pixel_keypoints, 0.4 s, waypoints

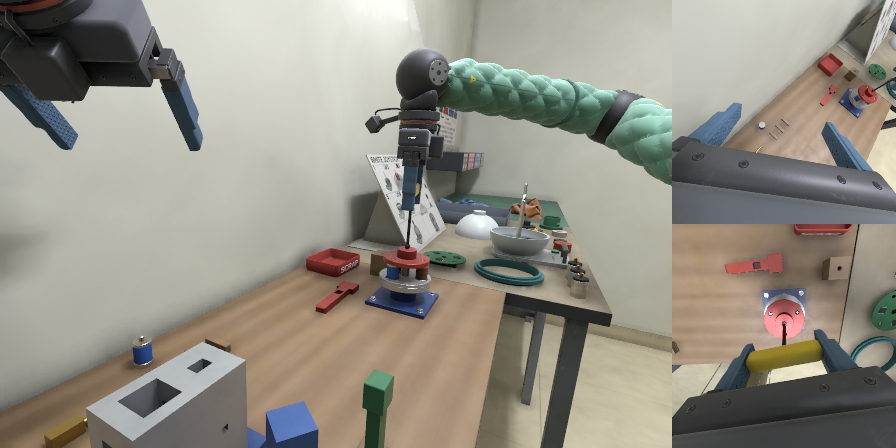R 136 -43 630, -4 98 21, 33 -18 93, 79. L -199 -86 336, -5 50 86, 100 0 6, 110. Camera 283, 4 -98 -22

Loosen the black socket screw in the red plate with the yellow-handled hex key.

R580355495555460535592457462 L209170497361367498222364498
